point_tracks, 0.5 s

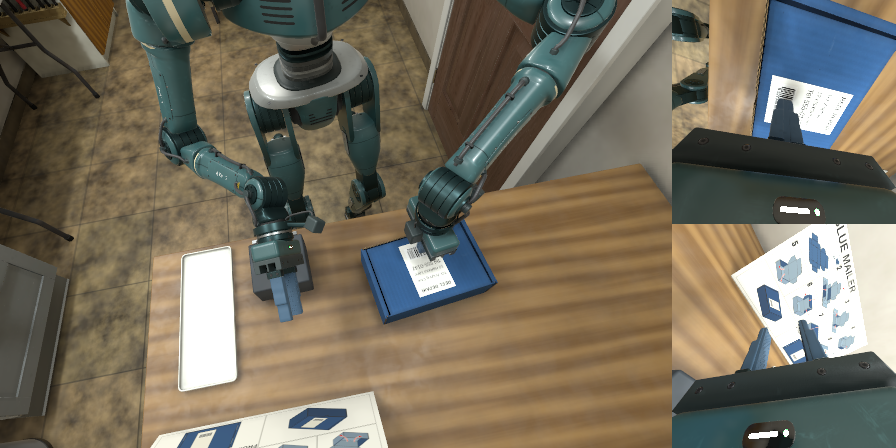R -77 149 580, 22 97 -9, -23 -3 -97, 40. L 178 45 688, 8 44 89, 30 85 -44, 0. Base. Camera 1544, -6 -44 -90
0: (275.4, 241.7, 0.591)
1: (296.0, 306.1, 0.610)
2: (283.3, 313.7, 0.551)
10: (432.8, 218.7, 0.580)
11: (424.3, 249.6, 0.683)
12: (420.3, 241.0, 0.692)
base: (0.000, 0.000, 0.000)

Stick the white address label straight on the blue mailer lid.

0: (275.6, 245.5, 0.588)
1: (286.7, 310.9, 0.613)
2: (270.7, 319.3, 0.555)
10: (429.2, 219.1, 0.599)
11: (421.4, 249.0, 0.702)
12: (417.5, 240.7, 0.710)
